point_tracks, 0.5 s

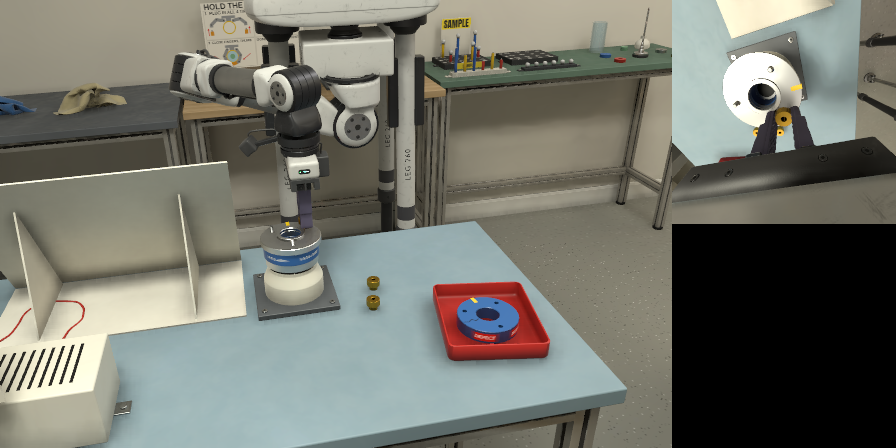R -53 -12 1031, 5 89 45, -16 -44 88, 20. Base. Camera 588, -4 -89 -45
0: (299.1, 150.6, 0.976)
1: (305.6, 221.4, 1.013)
2: (303.0, 211.3, 1.048)
base: (0.000, 0.000, 0.000)

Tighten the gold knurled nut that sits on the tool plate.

0: (298.9, 150.8, 0.976)
1: (295.4, 222.7, 1.010)
2: (311.5, 210.7, 1.050)
